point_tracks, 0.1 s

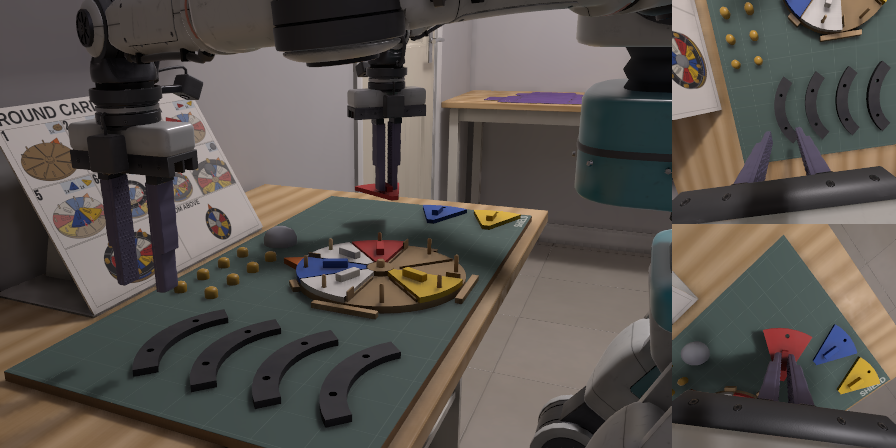R 90 -74 1162, 2 96 29, 96 -10 26, 11. L -206 56 707, 2 96 29, 90 11 -42, 43. Base. Camera 359, -2 -96 -29
0: (385.6, 114.4, 1.127)
1: (377.1, 182.5, 1.158)
2: (393.5, 181.1, 1.166)
10: (133.5, 165.9, 0.672)
11: (168.8, 278.2, 0.694)
12: (123.6, 270.2, 0.720)
base: (0.000, 0.000, 0.000)

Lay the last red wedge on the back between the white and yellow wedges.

0: (385.5, 115.6, 1.089)
1: (378.7, 186.6, 1.115)
2: (391.7, 184.0, 1.131)
10: (133.6, 166.1, 0.672)
11: (169.0, 278.5, 0.694)
12: (123.8, 270.4, 0.720)
